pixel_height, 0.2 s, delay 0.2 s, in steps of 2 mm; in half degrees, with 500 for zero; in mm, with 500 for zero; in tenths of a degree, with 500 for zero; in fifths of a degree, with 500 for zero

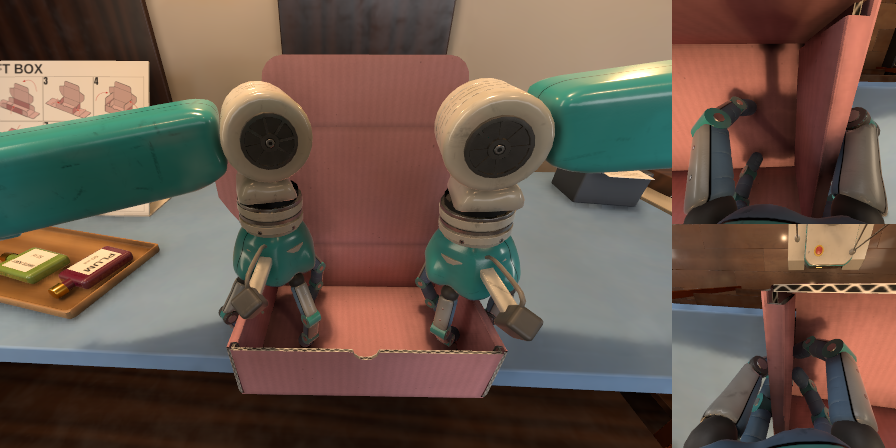R 143 265 223, 15 99 2, -69 9 72, 11, tips 0 -4 125, 20 0 118, 0 20 118, -5 0 127. L -66 271 243, -4 100 1, -73 -2 -69, 79, tips 0 46 123, 47 0 123, 0 -46 123, -47 0 123. Base. Head 2 31. Camera 1127, 0 52 85, 100 0 0

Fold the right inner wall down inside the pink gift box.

R464333420499501499489t500532474i483499492m500484492r544500460 L278316423501500504500t500500500i496500501m500499500r501500500 B500500500 E501499
